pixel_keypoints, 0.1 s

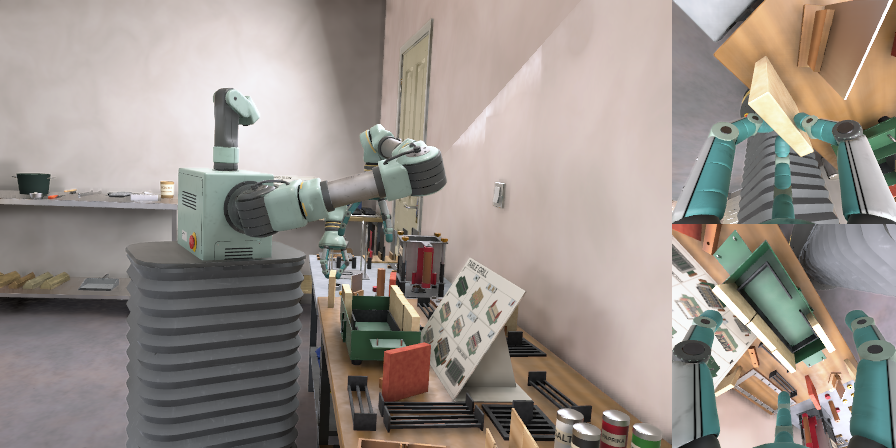R 96 23 1532, -4 99 13, -46 -13 88, 142, tips 0 -82 147, 71 41 147, -71 41 147. L -17 174 1982, -4 99 -14, 100 4 -3, 22, tips 0 21 146, 14 -11 144, -14 -11 145. Base. Camera 517, 4 -99 -12

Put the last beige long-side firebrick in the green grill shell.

R537444500 L496522500497575500491574500t500476486i479516484m521516484 B500500500
